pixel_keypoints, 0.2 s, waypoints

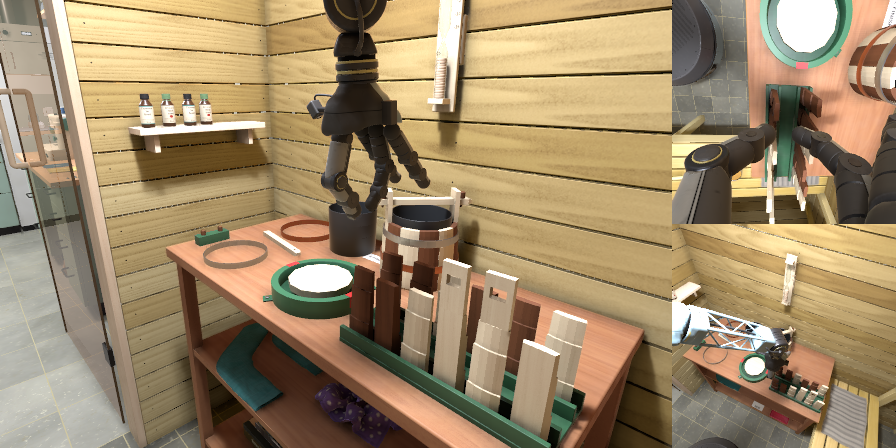R 42 -37 626, 7 93 37, 72 -30 63, 18, tips 0 -22 176, 30 119 162, 0 19 178, -30 119 162. Camera 1191, 0 -95 -31

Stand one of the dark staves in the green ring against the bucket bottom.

R524373497518495494536482499t500500500i500506494m500500500r500505496
